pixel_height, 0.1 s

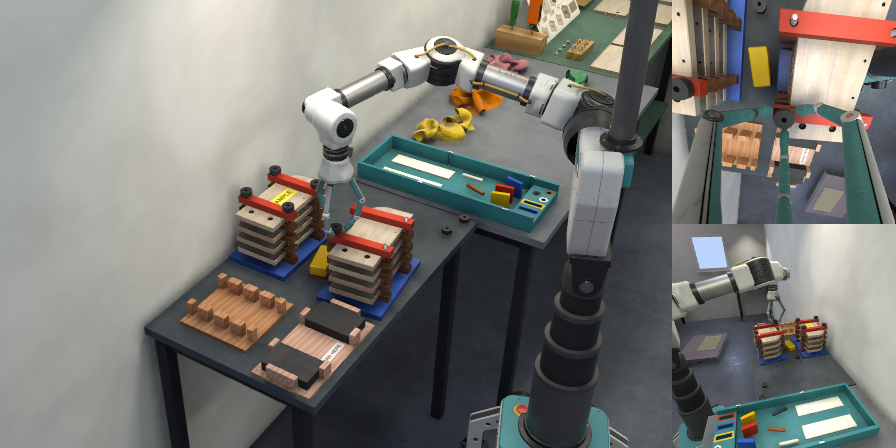R 0 1241 1772, 0 100 0, 63 0 -78, 40, tips 0 -26 199, 23 13 199, -23 14 199. Base. Camera 1437, 0 57 82, 100 0 0

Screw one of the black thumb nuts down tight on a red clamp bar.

R335226196501425500501t500501500i500500500m501499500 B500500500
